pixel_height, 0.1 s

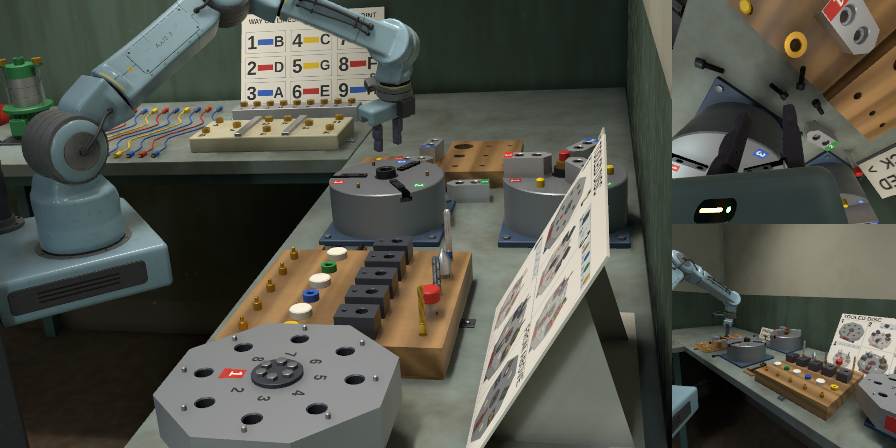R 71 509 1842, -5 99 15, 77 -6 63, 39. Base. Camera 622, -3 35 94, 100 9 0

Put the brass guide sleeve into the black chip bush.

R394141093487490495500 B500500500
